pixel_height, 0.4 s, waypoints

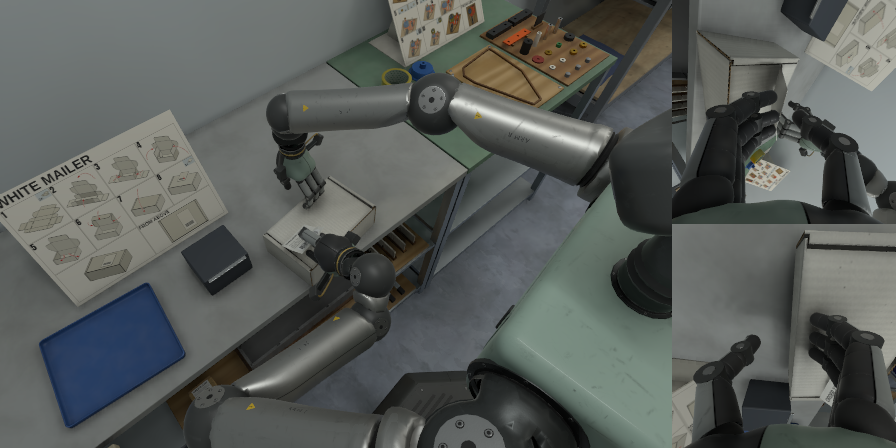R -107 864 678, 1 100 0, 82 -1 -58, 57, tips 0 -37 145, 23 37 147, 0 37 147, -23 37 147. L -64 797 487, -50 58 65, -63 -75 18, 14, tips 0 19 145, 23 -17 146, 0 -13 143, -23 -16 146. Base. Camera 961, -1 83 56, 100 2 0

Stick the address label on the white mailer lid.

R297192086501499503489t500500500i500495500m500489499r500495500 L310239164501500501503t500500500i500500500m500497502r500500500 B500500500
